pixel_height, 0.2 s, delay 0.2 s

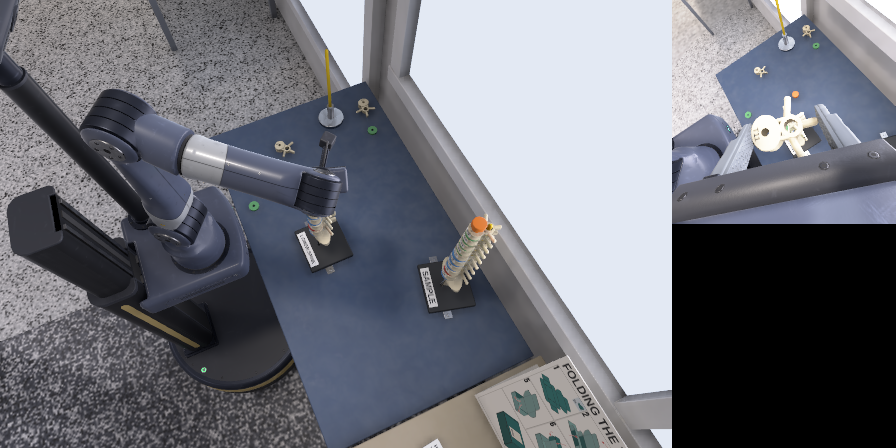R -62 824 503, -5 77 63, 100 0 8, 74. Base. Camera 1287, -3 91 42, 100 3 0

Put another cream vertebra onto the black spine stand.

R314162469506465501490 B500500500
